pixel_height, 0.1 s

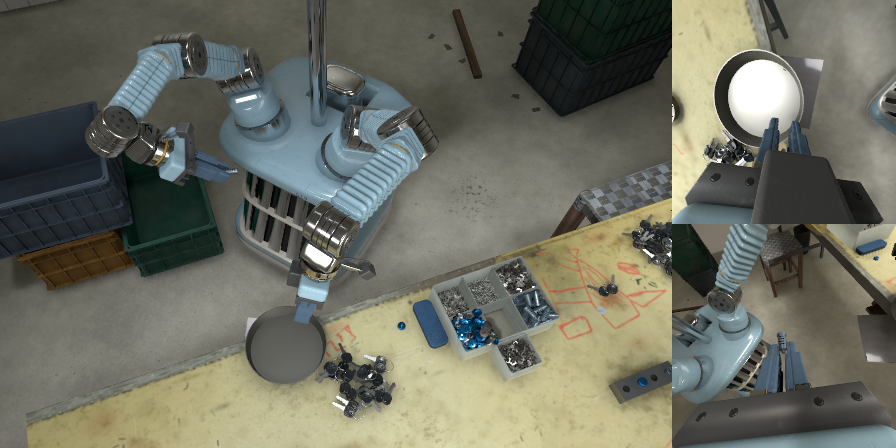R -219 901 680, 73 67 12, 16 -1 -99, 11. L -48 978 414, -23 94 -24, 11 27 96, 17. Camera 1028, 1 85 53, 100 -1 0

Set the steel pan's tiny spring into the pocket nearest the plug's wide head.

R220171127500500500498 L305306051498520497500
